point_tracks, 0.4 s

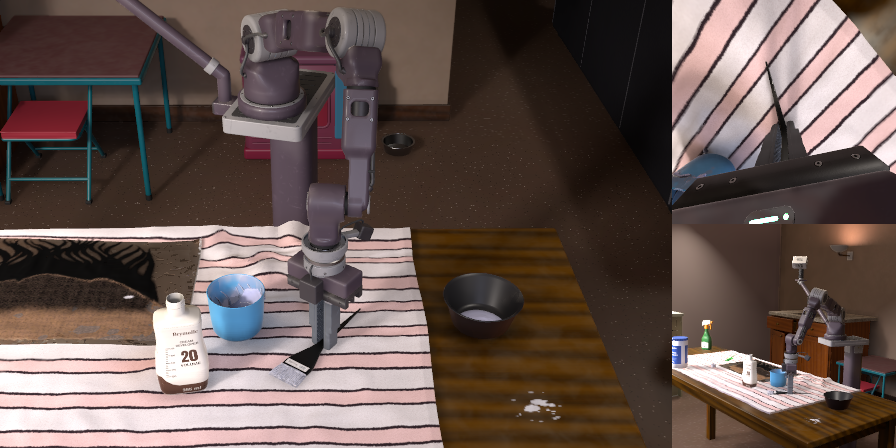R -18 183 1417, -1 84 54, 81 32 -48, 12. Camera 943, 1 -84 -54
0: (323.7, 276.4, 1.352)
1: (315.5, 332.5, 1.425)
2: (331.7, 340.2, 1.409)

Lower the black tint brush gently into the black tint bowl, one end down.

0: (325.1, 252.7, 1.325)
1: (319.6, 310.5, 1.400)
2: (333.4, 316.6, 1.387)
